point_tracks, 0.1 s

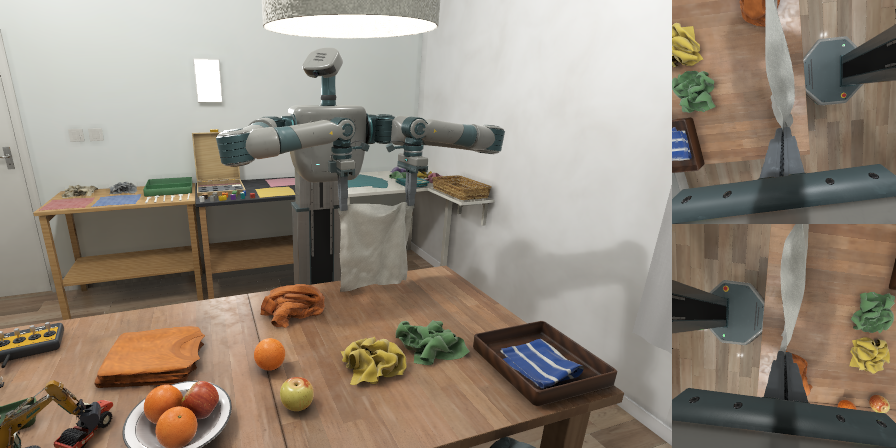R 25 -59 1398, 3 95 32, 27 30 -91, 2. L 264 -79 1469, 0 95 31, -35 -29 89, 2. Base. Camera 712, 0 -95 -32
0: (341.5, 170.8, 1.360)
1: (341.4, 204.8, 1.408)
2: (343.3, 206.5, 1.388)
10: (411.0, 167.5, 1.431)
11: (407.5, 200.1, 1.478)
12: (410.6, 201.7, 1.459)
base: (0.000, 0.000, 0.000)

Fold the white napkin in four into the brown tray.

0: (341.9, 169.1, 1.362)
1: (340.8, 203.3, 1.408)
2: (342.6, 204.8, 1.390)
10: (410.7, 168.1, 1.435)
11: (407.4, 200.6, 1.482)
12: (410.0, 202.0, 1.464)
